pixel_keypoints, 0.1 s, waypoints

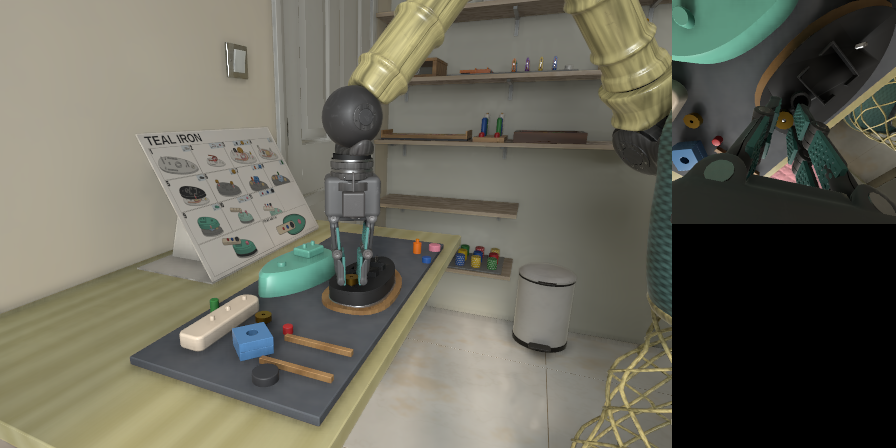R 24 70 662, 0 97 25, 100 -1 3, 19. Camera 306, 0 -97 -25

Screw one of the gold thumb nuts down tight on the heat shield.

R515452498498565497529564502
